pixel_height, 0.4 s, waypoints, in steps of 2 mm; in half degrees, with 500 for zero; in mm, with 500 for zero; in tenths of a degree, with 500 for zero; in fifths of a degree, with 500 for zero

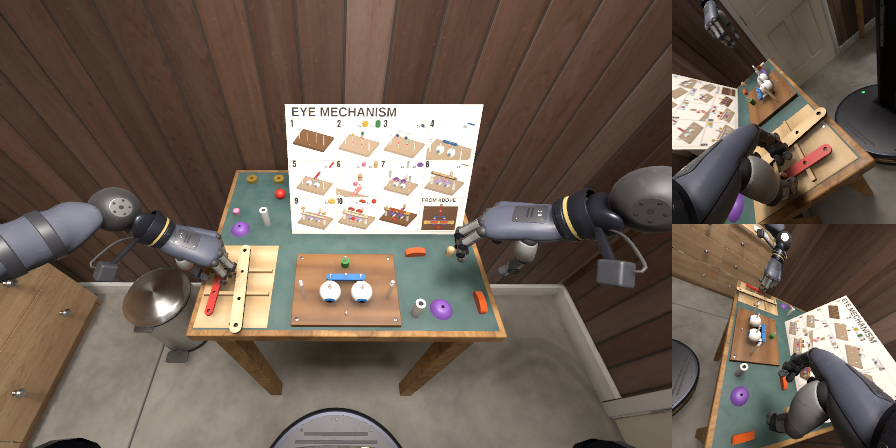R 249 439 263, 0 100 0, -87 0 50, 51, tips 15 14 124, 23 79 125, 7 80 125, -10 40 66, -21 40 59. L -259 571 303, 0 100 0, -100 0 4, 23, tips 15 -28 125, 24 -66 125, 6 -66 125, -10 -40 66, -21 -39 60. Base. Head 0 52. Camera 1472, 0 79 61, 100 0 0

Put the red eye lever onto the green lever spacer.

R483260517500500500501t500500500i500500500m500500500r500500500l499500500 L215280442500500500499t500500500i500500500m500500500r500500500l500500501 B500500500 E500500
